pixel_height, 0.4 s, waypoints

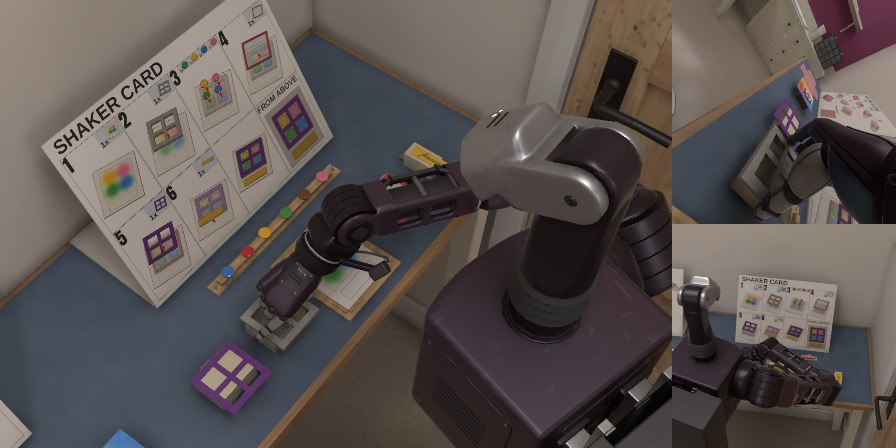R -78 1101 607, -26 95 19, -62 -2 -79, 54, tips 12 -5 105, 13 84 105, 6 38 53, -9 36 47, -18 35 43. Base. Camera 1150, 0 82 57, 100 0 0

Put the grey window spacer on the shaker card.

R300281055500499500485t500509502i500491502m500500500r500500500l500500500
